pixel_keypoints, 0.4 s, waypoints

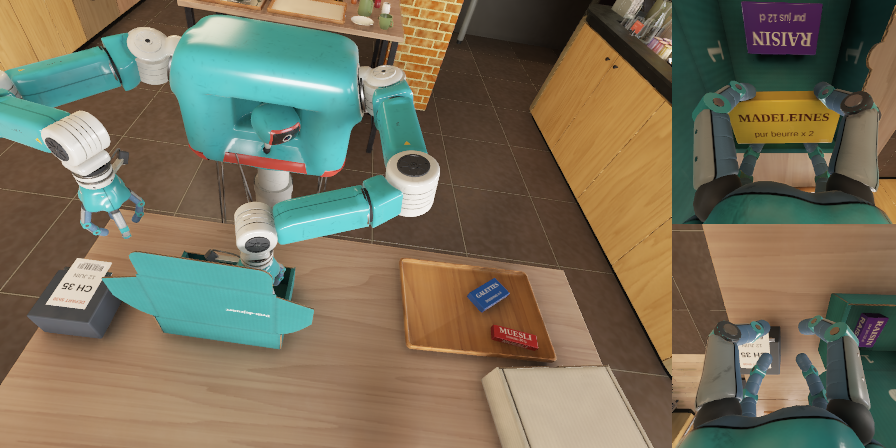R -445 0 739, -13 65 75, 65 63 -42, 46, tips 0 -29 123, 30 0 123, 0 30 123, -29 0 123. L -166 145 771, -14 64 75, -64 -64 43, 79, tips 0 49 123, 47 0 123, 0 -43 123, -42 0 123. Base. Camera 1636, 13 -65 -75

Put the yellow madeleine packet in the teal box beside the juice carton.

R263435500279485498291513502t500500500i500500500m500500500r501500500 L420577564412599551432639562t500494500i484500498m503514498r512500498 B500500500
